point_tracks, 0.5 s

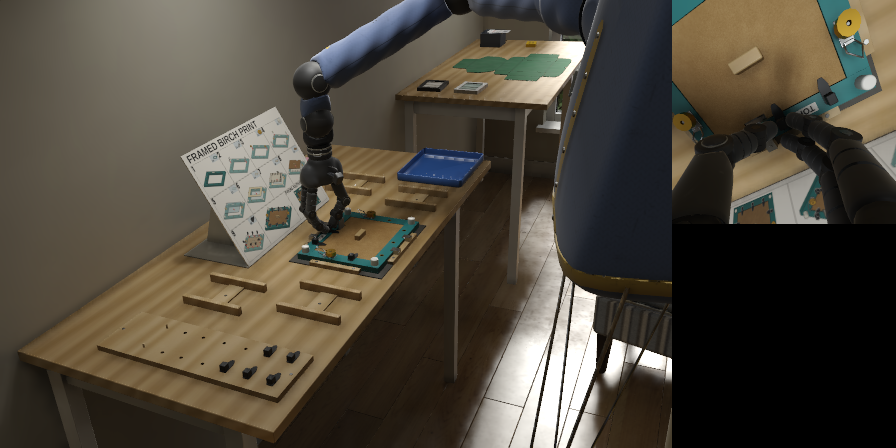R -26 -3 1728, 7 90 43, -86 27 -44, 7, tips 0 -20 176, 15 11 178, -15 7 176. Base. Camera 773, -6 -90 -43
0: (321.0, 177.3, 1.677)
1: (329.3, 220.2, 1.734)
2: (320.2, 223.1, 1.722)
3: (0.000, -0.020, 0.176)
4: (0.015, 0.011, 0.178)
5: (-0.015, 0.007, 0.176)
base: (0.000, 0.000, 0.000)

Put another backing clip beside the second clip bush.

0: (321.3, 177.5, 1.677)
1: (329.2, 220.5, 1.734)
2: (320.8, 223.2, 1.723)
3: (0.000, -0.018, 0.177)
4: (0.015, 0.012, 0.179)
5: (-0.015, 0.006, 0.176)
